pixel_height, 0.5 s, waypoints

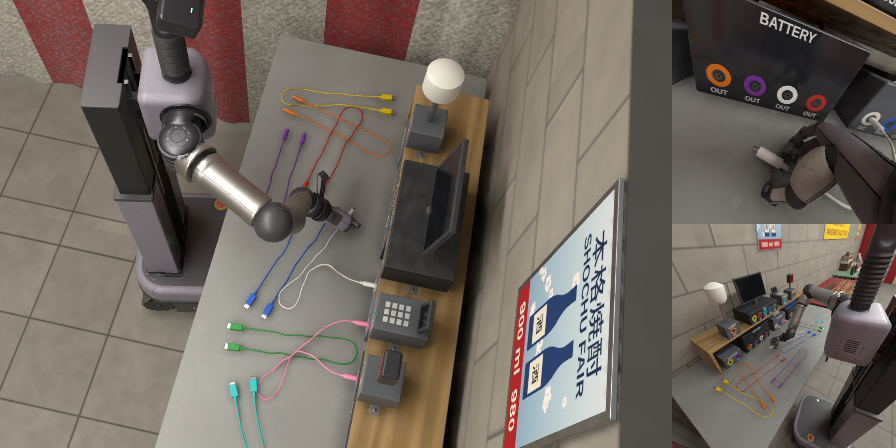R 161 1812 857, 28 88 39, 82 0 -58, 15, tips 14 20 91, 14 58 92, 5 37 62, -8 33 55. Base. Camera 1816, 6 91 42, 100 -7 0

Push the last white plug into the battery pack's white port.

R347217000500500500493t500505500i500496500m500500499r500500500
